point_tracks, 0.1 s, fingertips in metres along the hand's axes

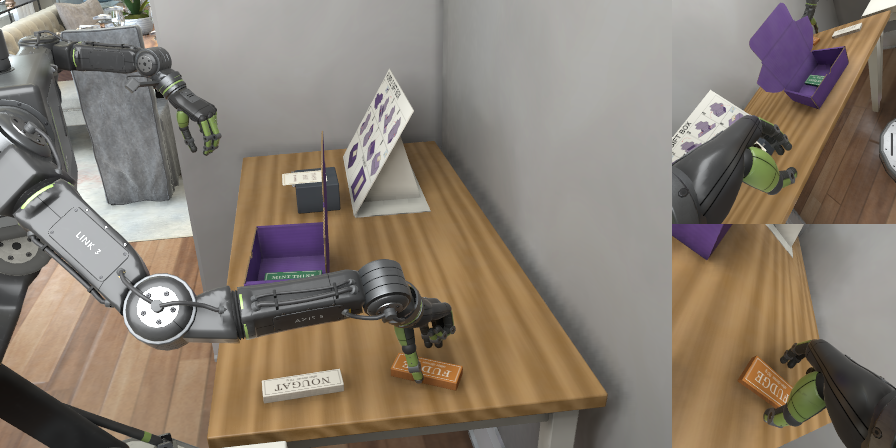R 146 216 1029, 28 89 36, 39 -45 80, 72, tips 15 3 125, 24 90 125, 6 90 125, -10 40 66, -21 39 60. L -320 -180 1494, 8 89 45, -90 -14 42, 26, tips 15 -27 124, 23 -67 125, 7 -68 126, -10 -40 66, -21 -38 59. Base. Camera 701, -6 -89 -45
0: (407.1, 292.9, 0.986)
1: (416.8, 373.7, 0.992)
2: (432.2, 338.6, 1.066)
3 thumb: (0.015, 0.003, 0.125)
4 index: (0.024, 0.090, 0.125)
5 middle: (0.006, 0.090, 0.125)
6 ring: (-0.010, 0.040, 0.066)
7 little: (-0.021, 0.039, 0.060)
10: (190.5, 97.1, 1.440)
11: (191.8, 146.0, 1.504)
12: (207.5, 147.7, 1.484)
13 thumb: (0.015, -0.027, 0.124)
14 index: (0.023, -0.067, 0.125)
15 middle: (0.007, -0.068, 0.126)
16 ring: (-0.010, -0.040, 0.066)
17 little: (-0.021, -0.038, 0.059)
base: (0.000, 0.000, 0.000)

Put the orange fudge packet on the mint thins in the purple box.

0: (407.2, 300.7, 0.992)
1: (417.7, 379.3, 1.001)
2: (431.8, 346.9, 1.069)
3 thumb: (0.015, 0.006, 0.125)
4 index: (0.024, 0.085, 0.125)
5 middle: (0.006, 0.085, 0.125)
6 ring: (-0.010, 0.040, 0.065)
10: (190.3, 97.1, 1.439)
11: (191.7, 146.0, 1.503)
12: (207.3, 147.6, 1.484)
13 thumb: (0.014, -0.027, 0.124)
16 ring: (-0.010, -0.041, 0.065)
